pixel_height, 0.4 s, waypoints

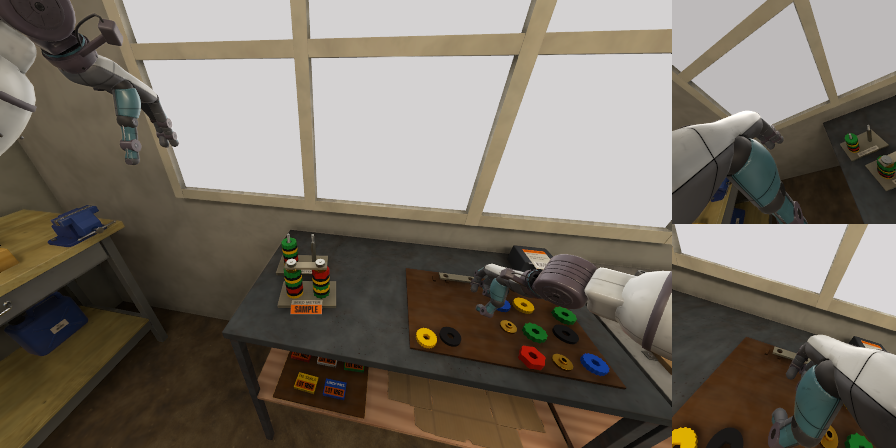R 413 561 497, -29 95 7, 25 0 97, 34, tips 24 21 139, 23 95 140, 9 54 93. L -399 131 540, 0 100 0, 7 0 -100, 119, tips 22 14 152, 30 -130 154, 6 -130 154. Base. Camera 661, 0 52 86, 100 0 0

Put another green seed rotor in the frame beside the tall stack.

R537328059501511500501t500500500i500500500m500500500 L152146530500500500500 B500500500
